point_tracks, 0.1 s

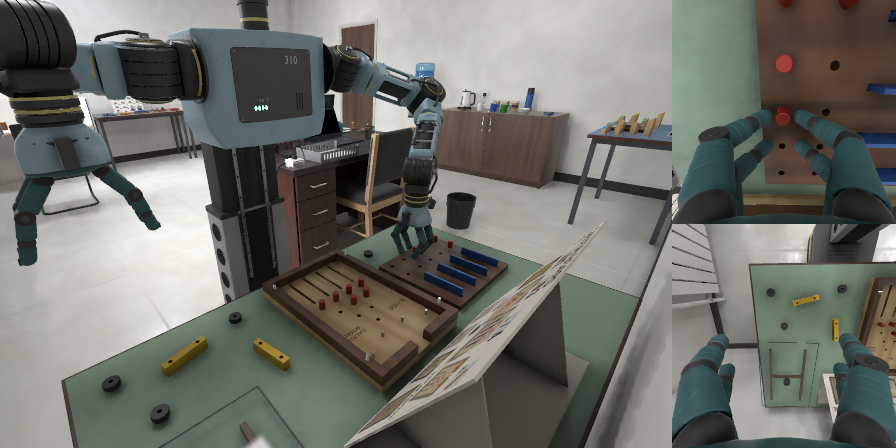R -312 10 425, 2 91 41, 74 -29 61, 112, tips 19 -66 131, 19 66 131, -19 66 131, -19 -66 131. L 208 70 909, 2 91 41, 69 28 -67, 23, tips 19 18 131, 19 -21 131, -19 -20 131, -19 20 131. Base. Camera 1256, -2 -91 -41
0: (57.4, 134.9, 0.376)
1: (24.2, 247.7, 0.385)
2: (147.1, 216.1, 0.465)
3: (0.019, -0.066, 0.131)
4: (0.019, 0.066, 0.131)
5: (-0.019, 0.066, 0.131)
6: (-0.019, -0.066, 0.131)
10: (414.3, 207.8, 0.860)
11: (417.6, 251.2, 0.895)
12: (404.5, 245.9, 0.924)
13: (0.019, 0.018, 0.131)
14: (0.019, -0.021, 0.131)
15: (-0.019, -0.020, 0.131)
16: (-0.019, 0.020, 0.131)
base: (0.000, 0.000, 0.000)

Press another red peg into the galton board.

0: (57.4, 134.9, 0.376)
1: (24.2, 247.5, 0.385)
2: (147.0, 216.1, 0.465)
10: (414.0, 208.5, 0.862)
11: (416.2, 251.3, 0.899)
12: (405.4, 247.0, 0.923)
13: (0.019, 0.013, 0.131)
14: (0.019, -0.017, 0.131)
15: (-0.019, -0.016, 0.131)
16: (-0.019, 0.016, 0.131)
